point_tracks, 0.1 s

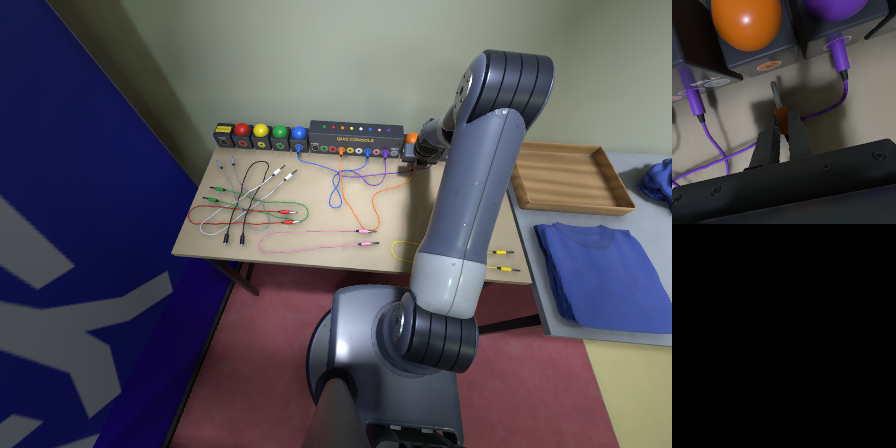R 274 -209 889, 3 14 99, 100 9 -4, 12. Base. Head 5 62. Camera 729, 0 -47 -88
0: (422.3, 149.9, 0.771)
1: (407.0, 164.1, 0.890)
2: (416.0, 164.8, 0.889)
base: (0.000, 0.000, 0.000)
head: (0.087, 1.080)

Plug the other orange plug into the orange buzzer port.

0: (422.4, 149.9, 0.774)
1: (408.7, 164.1, 0.893)
2: (414.3, 164.5, 0.893)
